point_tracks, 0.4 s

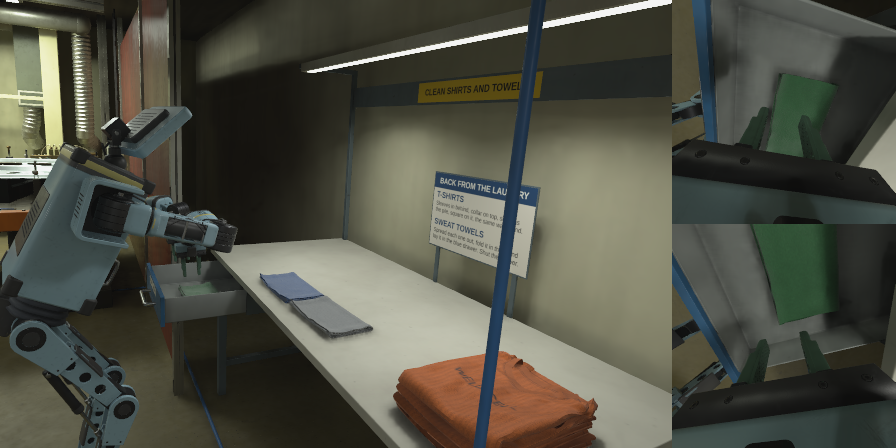R -571 192 1828, -1 97 23, 89 -10 44, 44. L -673 147 2014, 0 97 22, 89 -10 45, 43. Base. Camera 1404, 6 -98 -20
0: (188.9, 242.3, 1.801)
1: (182.5, 272.6, 1.814)
2: (199.1, 270.3, 1.842)
10: (178.8, 230.0, 1.987)
11: (188.3, 255.7, 2.028)
12: (173.3, 257.7, 2.000)
base: (0.000, 0.000, 0.000)

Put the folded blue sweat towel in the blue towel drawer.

0: (200.8, 234.2, 1.771)
1: (195.6, 265.2, 1.787)
2: (212.1, 262.4, 1.814)
10: (189.3, 222.6, 1.958)
11: (199.9, 248.3, 2.001)
12: (184.9, 250.8, 1.973)
